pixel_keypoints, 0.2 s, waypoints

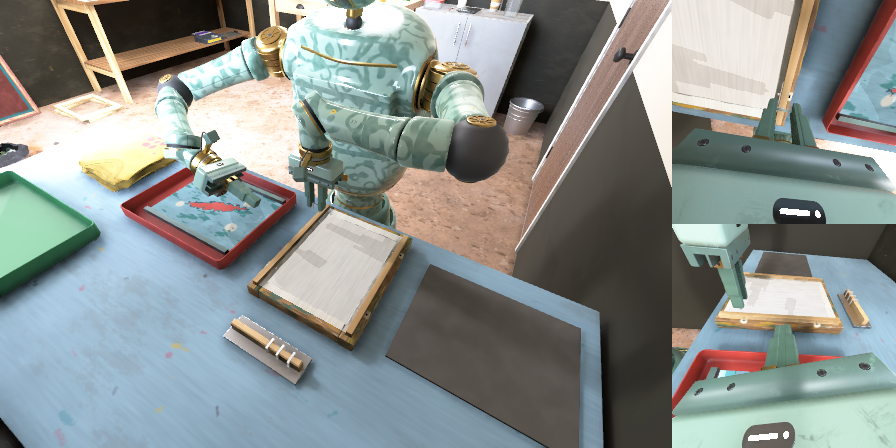R -183 -52 702, 80 59 -10, -39 38 -83, 0. L -46 -49 734, -3 73 68, -86 -36 35, 20. Base. Camera 1349, 3 -73 -68

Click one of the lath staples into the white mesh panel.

R377418500 L479406513476470507484474516
